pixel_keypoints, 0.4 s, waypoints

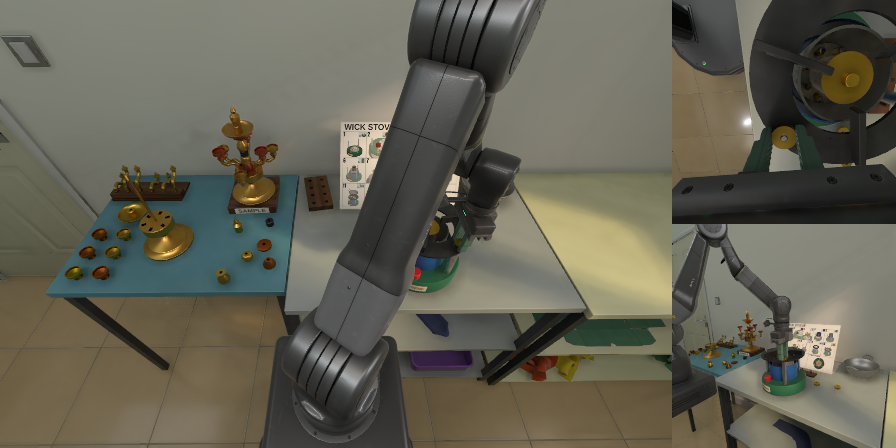R 314 45 767, 0 67 75, -5 -75 66, 27. Base. Head 0 48. Camera 1575, 0 -67 -74

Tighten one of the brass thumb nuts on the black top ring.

R639476500619531508627520491 B500500500
